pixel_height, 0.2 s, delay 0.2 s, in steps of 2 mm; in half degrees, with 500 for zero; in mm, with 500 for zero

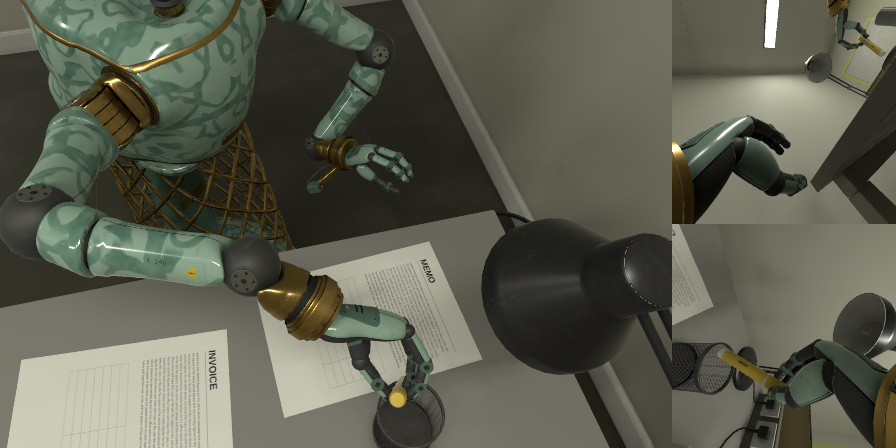R 65 552 159, 28 74 -61, 96 -20 20, 10, tips 13 29 105, 17 51 105, 3 52 105. L 116 746 577, 78 26 -57, -21 97 16, 40, tips 13 -13 104, 18 -65 105, 4 -66 105. Camera 1505, 0 84 55, 100 0 0

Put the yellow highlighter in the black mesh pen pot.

R430396486467475507490t501516493i500491497m501494497 L398182379500500500499t500500500i500500500m500500500
